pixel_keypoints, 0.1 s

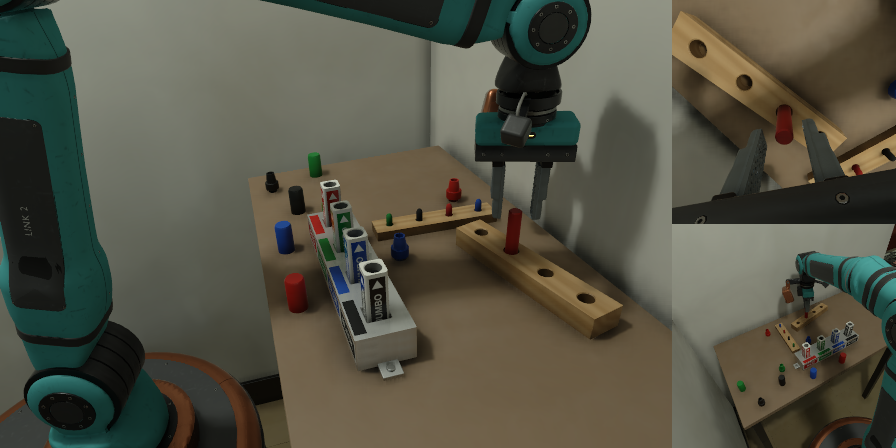R 233 -21 615, 9 87 49, -97 -4 24, 36. Camera 402, -9 -87 -49

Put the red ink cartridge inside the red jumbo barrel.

R688343503
